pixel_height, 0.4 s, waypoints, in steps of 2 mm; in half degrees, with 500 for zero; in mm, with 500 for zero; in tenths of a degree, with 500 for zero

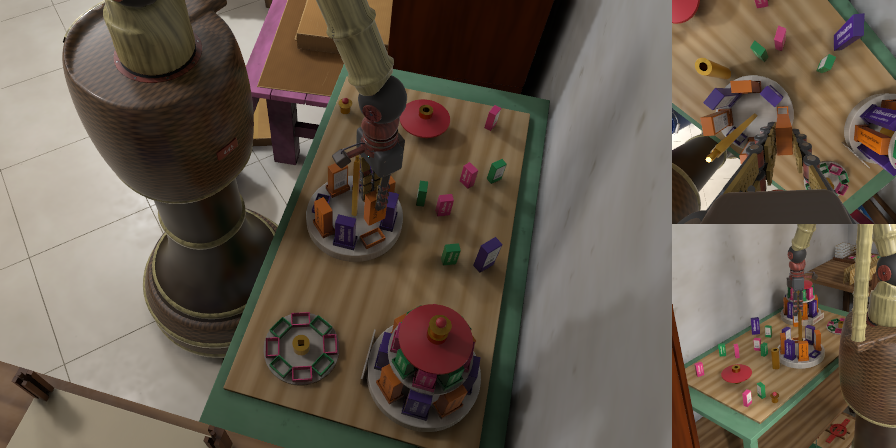R 85 1015 727, 2 100 -1, 49 -2 -87, 23. Base. Camera 1986, 0 84 54, 100 0 0

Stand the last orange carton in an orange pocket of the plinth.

R373213452500499499499 B500500500
